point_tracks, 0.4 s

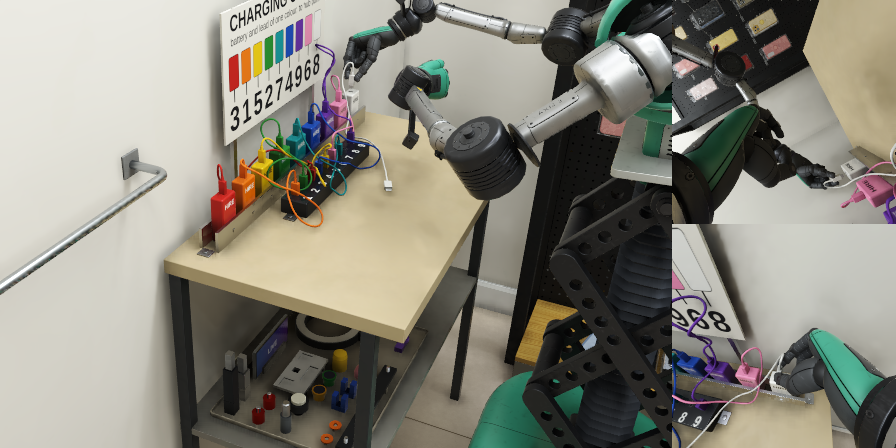R 40 -344 1839, -34 94 -7, -87 -29 40, 1, tips 15 36 125, 17 58 126, 7 45 63, -10 42 56, -22 42 51. L 162 -287 1655, -34 -24 91, -94 9 -33, 11, tips 17 -29 106, 17 -65 108, 7 -44 74, -10 -40 66, -21 -39 59. Base. Camera 744, 4 -87 -50
0: (370.1, 25.9, 1.848)
1: (356.3, 74.7, 1.835)
2: (348.4, 72.8, 1.843)
3: (0.015, 0.036, 0.125)
4: (0.017, 0.058, 0.126)
5: (0.007, 0.045, 0.063)
6: (-0.010, 0.042, 0.056)
7: (-0.022, 0.042, 0.051)
10: (440.0, 89.5, 1.546)
11: (406.5, 84.7, 1.650)
12: (419.9, 84.2, 1.660)
13: (0.017, -0.029, 0.106)
14: (0.017, -0.065, 0.108)
15: (0.007, -0.044, 0.074)
16: (-0.010, -0.040, 0.066)
17: (-0.021, -0.039, 0.059)
base: (0.000, 0.000, 0.000)

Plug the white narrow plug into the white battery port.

0: (368.2, 26.8, 1.849)
1: (355.8, 76.4, 1.839)
2: (348.2, 74.7, 1.848)
3: (0.017, 0.051, 0.120)
4: (0.019, 0.043, 0.121)
6: (-0.010, 0.043, 0.056)
10: (440.0, 89.5, 1.546)
11: (406.6, 84.7, 1.650)
12: (419.9, 84.2, 1.660)
13: (0.017, -0.028, 0.106)
15: (0.007, -0.043, 0.074)
